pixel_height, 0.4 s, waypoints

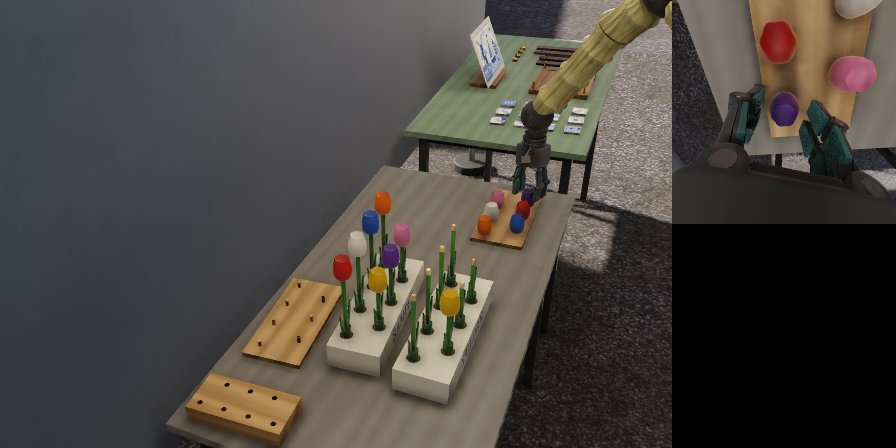R 506 978 1702, 0 100 0, -69 0 72, 56. Base. Camera 1043, -3 53 85, 100 5 0

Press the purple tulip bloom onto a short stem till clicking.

R527197037500500500500 B500500500
